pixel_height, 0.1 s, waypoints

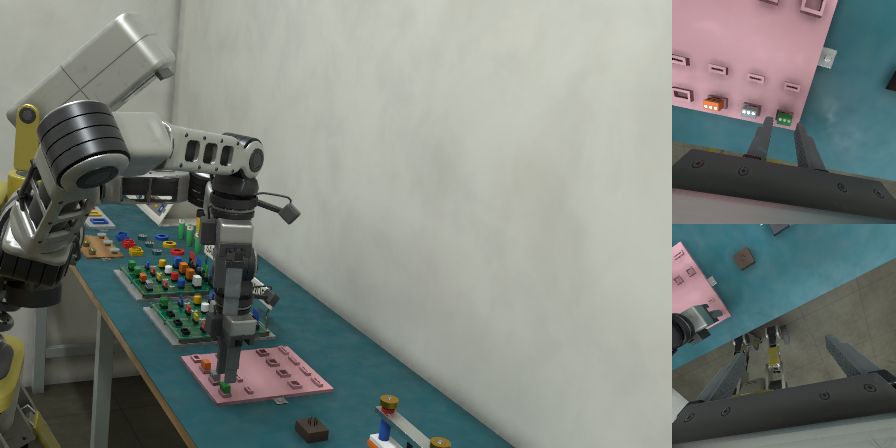R -117 412 1172, 0 100 0, 26 0 -97, 110. L -124 641 1395, -1 100 0, 48 0 -88, 31. Base. Camera 695, 3 24 97, 99 -12 0

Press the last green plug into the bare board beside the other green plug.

R224292283 L226372051500500499499 B500500500
